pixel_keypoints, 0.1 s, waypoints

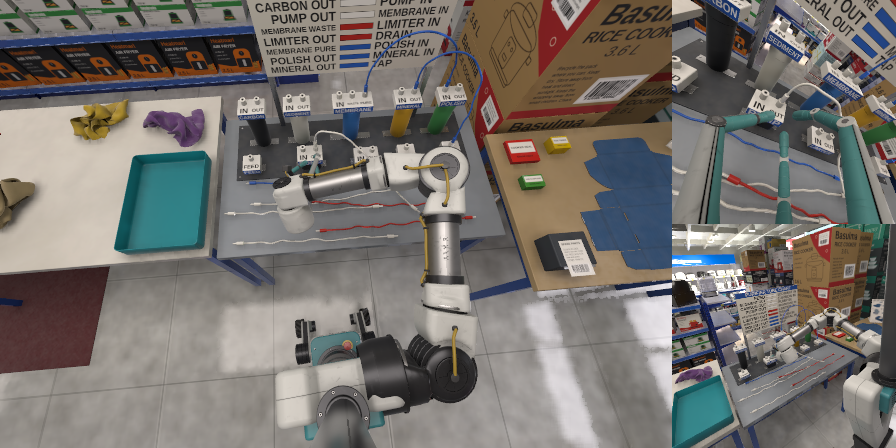R -80 -206 944, 7 -63 77, 100 1 -8, 31, tips 0 -22 199, 19 11 200, -19 11 199. Base. Camera 1737, 0 -36 -93

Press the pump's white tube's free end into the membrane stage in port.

R468444458468418468481418467t500500500i500500500m500500500 B500500500
